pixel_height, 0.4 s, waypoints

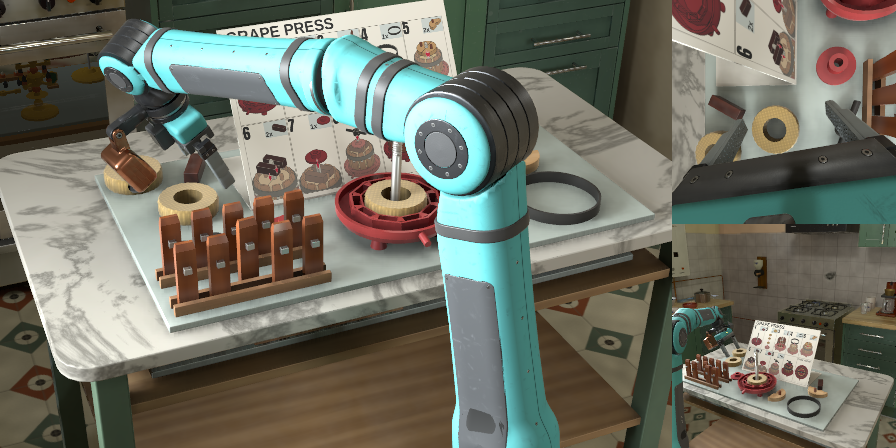R -193 807 1515, 36 89 29, 58 3 -81, 110. Camera 914, 0 52 86, 100 -1 0

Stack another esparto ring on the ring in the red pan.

R187178069500493500500
